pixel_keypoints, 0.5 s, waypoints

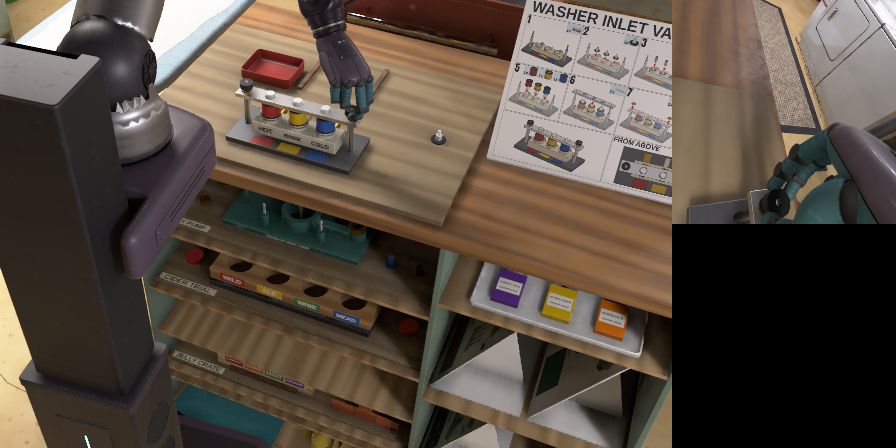R 29 -203 1471, -3 73 69, 53 59 -61, 16, tips 16 28 124, 23 59 125, 6 60 125, -10 40 61, -21 40 55. Base. Camera 1856, 3 -73 -68

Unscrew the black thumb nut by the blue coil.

R518237501509327492521325510t500515496i498491497m500492497r500500497l500501497 B500500500
